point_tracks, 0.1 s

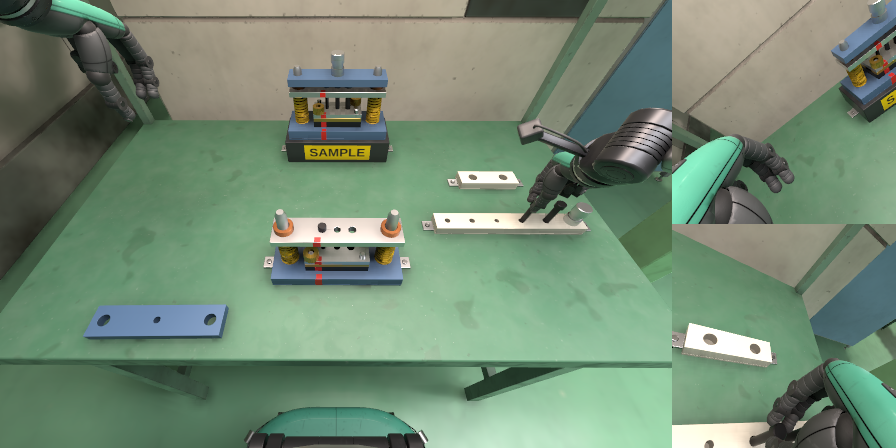R 377 -42 526, 0 62 79, 52 -67 52, 8, tips 15 34 124, 24 56 126, 7 58 125, -10 40 63, -21 39 56. L -282 -176 397, 0 62 78, 0 78 -62, 44, tips 15 -17 124, 24 -76 125, 6 -76 125, -10 -40 66, -21 -39 60. Base. Head 0 44. Camera 464, 0 -62 -78
0: (580.5, 147.3, 0.431)
1: (535.4, 205.2, 0.518)
2: (537.6, 195.7, 0.533)
3: (0.015, 0.034, 0.124)
4: (0.024, 0.056, 0.126)
5: (0.007, 0.058, 0.125)
6: (-0.010, 0.040, 0.063)
7: (-0.021, 0.039, 0.056)
10: (73.8, -9.6, 0.303)
11: (124.4, 110.4, 0.377)
12: (144.9, 87.6, 0.417)
13: (0.015, -0.017, 0.124)
14: (0.024, -0.076, 0.125)
15: (0.006, -0.076, 0.125)
16: (-0.010, -0.040, 0.066)
17: (-0.021, -0.039, 0.060)
base: (0.000, 0.000, 0.000)
head: (0.001, 0.771)

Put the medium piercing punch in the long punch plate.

0: (588.9, 127.5, 0.404)
1: (540.3, 190.6, 0.494)
2: (541.6, 183.7, 0.504)
3: (0.016, 0.044, 0.122)
4: (0.023, 0.050, 0.124)
5: (0.006, 0.053, 0.123)
6: (-0.010, 0.041, 0.060)
7: (-0.020, 0.040, 0.054)
10: (73.5, -9.7, 0.303)
11: (124.3, 110.4, 0.376)
12: (144.7, 87.6, 0.416)
16: (-0.010, -0.040, 0.065)
